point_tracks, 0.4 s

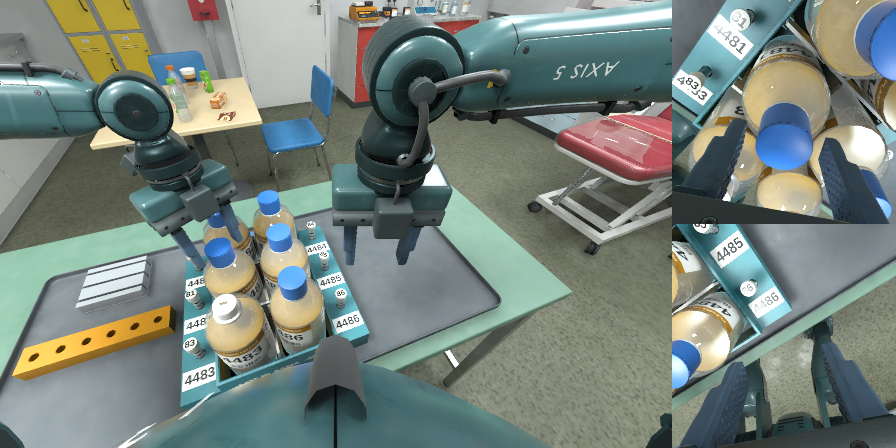R 52 38 337, 0 71 71, 100 0 1, 56. L -185 35 408, 11 76 64, 64 -55 54, 56. Base. Head 0 45. Camera 530, 0 -71 -71
0: (389.0, 174.5, 0.252)
1: (345.7, 252.7, 0.336)
2: (404.6, 252.5, 0.337)
10: (178.1, 178.1, 0.332)
11: (236.6, 231.4, 0.429)
12: (193.5, 260.4, 0.387)
base: (0.000, 0.000, 0.000)
head: (-0.001, 0.785)

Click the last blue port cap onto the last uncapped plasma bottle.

0: (389.1, 174.7, 0.252)
1: (345.7, 252.9, 0.336)
2: (404.6, 252.6, 0.337)
10: (167.9, 136.0, 0.321)
11: (230.7, 200.7, 0.417)
12: (185.7, 227.2, 0.376)
